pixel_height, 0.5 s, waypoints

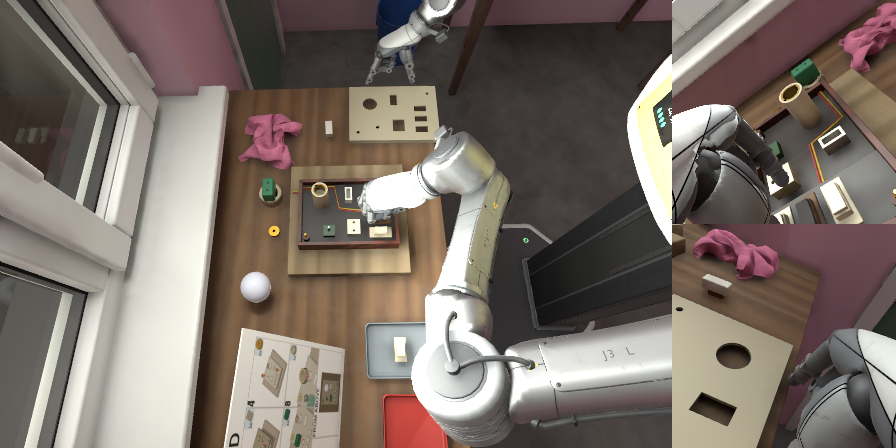R 121 853 752, 0 97 -26, -100 2 4, 73, tips 9 -10 133, 16 111 135, 7 47 80, -11 44 71. L 75 762 337, 0 100 0, 100 0 6, 25, tips 14 -22 134, 16 -79 135, 7 -47 80, -11 -44 72. Base. Camera 871, -3 93 37, 100 3 0

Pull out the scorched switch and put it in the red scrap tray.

R389080018500500500501t501500500i500501500m500500501r500500499 L379215076499500500502t500501500i500498500m500500501r500500500 B500500500
